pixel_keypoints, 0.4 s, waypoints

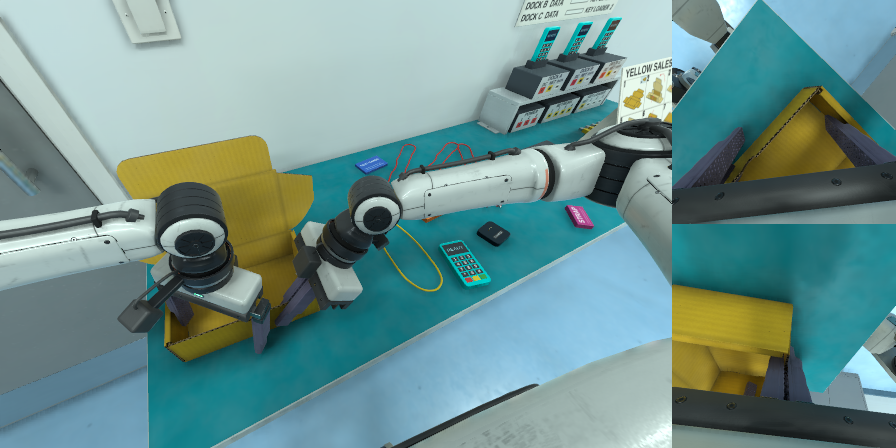R -91 158 475, -54 71 46, 38 69 -62, 3. L -190 178 462, -16 70 69, -95 -30 8, 126. Base. Head -20 46. Camera 484, 0 -70 -72

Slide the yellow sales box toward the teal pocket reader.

R487571512450628509452641516 L370594474352634498433672470 B500500500
